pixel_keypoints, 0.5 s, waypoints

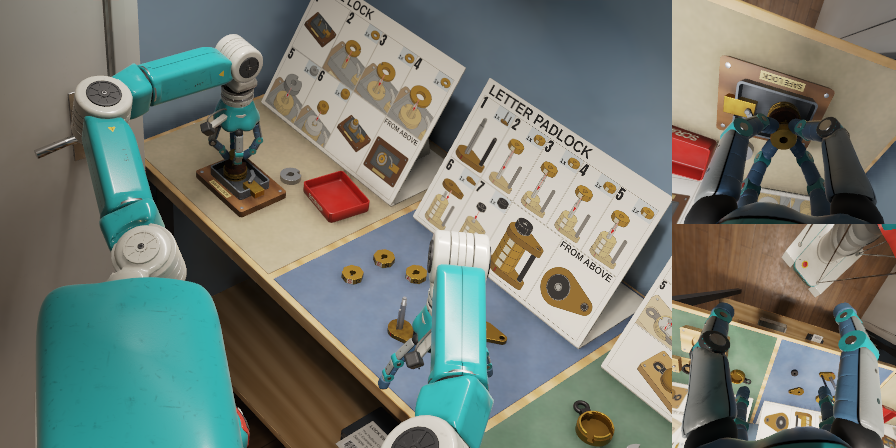R 136 205 1516, -7 76 65, -21 -64 74, 126, tips 0 -73 123, 72 0 123, 0 72 123, -72 0 123. L -192 -134 2142, -8 76 65, -98 7 -20, 20, tips 0 16 122, 17 0 121, 0 -17 122, -17 0 122. Base. Camera 2215, 7 -76 -65

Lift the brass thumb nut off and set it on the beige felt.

R611631500 L400310498392388498405387497t500470477i461500464m500540464r539500465 B500500500
